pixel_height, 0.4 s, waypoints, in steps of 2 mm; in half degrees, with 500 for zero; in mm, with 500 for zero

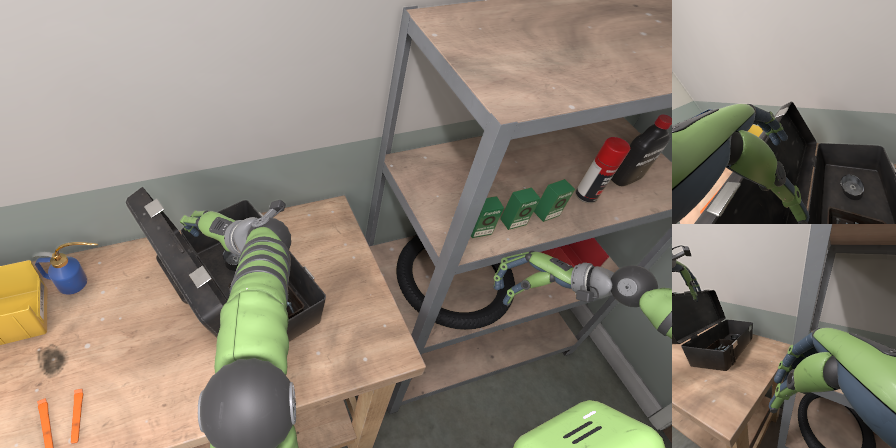R 425 933 607, -52 86 -2, -44 -25 87, 21, tips 15 23 147, 23 59 143, 6 59 143. L -197 883 681, -14 93 35, 90 27 -35, 96, tips 14 15 143, 23 -96 144, 6 -96 144. Camera 2094, 4 76 64, 100 -6 0

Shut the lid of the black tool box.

R504291581500500500501t500500500i500500500m500500500 L207238621519469485500t501500500i500500500m500500500
